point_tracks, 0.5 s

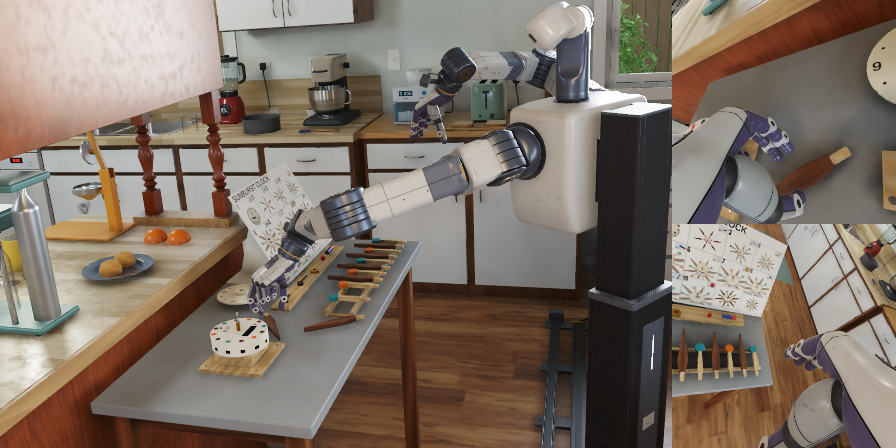R 253 -237 2022, 8 95 30, -60 -20 78, 96, tips 15 -12 123, 21 106 124, 4 106 125, -13 107 122, -28 104 102. L -164 205 1849, 8 95 30, 95 -16 27, 39, tips 15 -19 124, 24 -73 125, 6 -74 125, -10 -40 66, -21 -39 60. Base. Camera 1593, -8 -95 -30
0: (425.9, 92.3, 1.985)
1: (442.7, 138.6, 1.977)
2: (413.2, 134.1, 2.067)
3: (0.015, -0.012, 0.123)
4: (0.021, 0.106, 0.124)
5: (0.004, 0.106, 0.125)
6: (-0.013, 0.107, 0.122)
7: (-0.028, 0.104, 0.102)
10: (264.4, 260.3, 1.813)
11: (280.9, 302.9, 1.857)
12: (257.8, 307.4, 1.841)
13: (0.015, -0.019, 0.124)
14: (0.024, -0.073, 0.125)
15: (0.006, -0.074, 0.125)
16: (-0.010, -0.040, 0.066)
17: (-0.021, -0.039, 0.060)
base: (0.000, 0.000, 0.000)

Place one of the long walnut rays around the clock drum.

0: (425.9, 92.3, 1.985)
1: (442.7, 138.7, 1.977)
2: (413.2, 134.1, 2.067)
10: (264.4, 260.9, 1.814)
11: (279.4, 303.7, 1.857)
12: (259.4, 307.7, 1.843)
13: (0.015, -0.023, 0.124)
14: (0.024, -0.070, 0.125)
15: (0.006, -0.070, 0.125)
16: (-0.010, -0.039, 0.066)
